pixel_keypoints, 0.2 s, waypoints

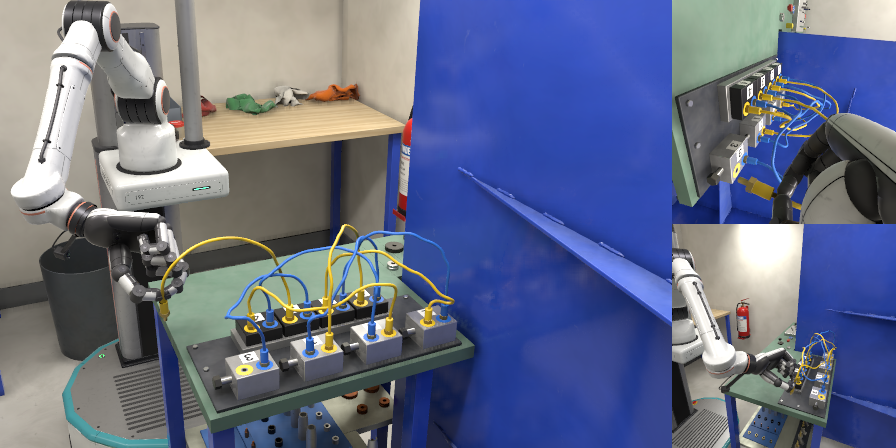R -299 130 1186, 48 77 -42, 84 -25 49, 0, tips 26 56 154, 26 74 157, 9 64 89, -15 61 79, -32 59 72. Base. Camera 787, 2 -91 -41

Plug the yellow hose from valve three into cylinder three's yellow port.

R330549494348630488362624491t503524485i506475482m500501500r500500500l500500500 B500500500
